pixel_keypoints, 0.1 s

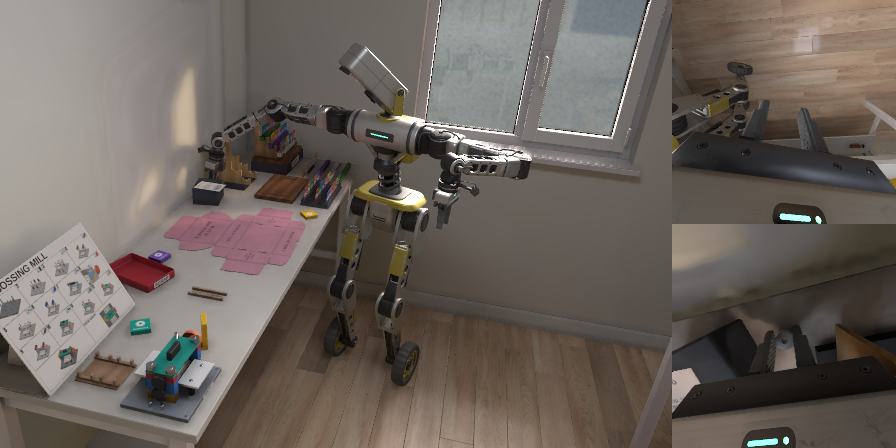R -557 -184 2656, -23 85 47, 25 -42 88, 24. L 356 -4 1971, -7 89 45, -52 35 -78, 40. Base. Camera 1072, 6 -90 -44

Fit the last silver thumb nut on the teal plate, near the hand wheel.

R381393494375430496378427492 L610448500 B500500500
